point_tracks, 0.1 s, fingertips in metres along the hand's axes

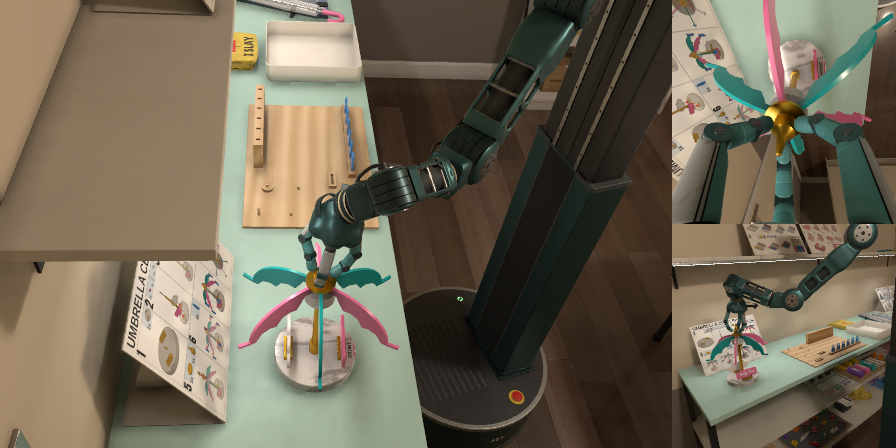R -24 86 1164, -24 75 61, 75 54 -37, 28, tips 0 -23 152, 20 11 151, -19 11 152. Base. Camera 1183, 7 -69 -72
0: (337.7, 220.1, 1.091)
1: (311.7, 263.3, 1.173)
2: (331.8, 278.6, 1.155)
3 thumb: (0.000, -0.023, 0.152)
4 index: (0.020, 0.011, 0.151)
5 middle: (-0.019, 0.011, 0.152)
base: (0.000, 0.000, 0.000)

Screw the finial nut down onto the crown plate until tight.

0: (332.5, 216.9, 1.097)
1: (307.7, 266.9, 1.168)
2: (335.1, 274.8, 1.163)
3 thumb: (0.000, -0.024, 0.152)
4 index: (0.021, 0.012, 0.152)
5 middle: (-0.021, 0.012, 0.151)
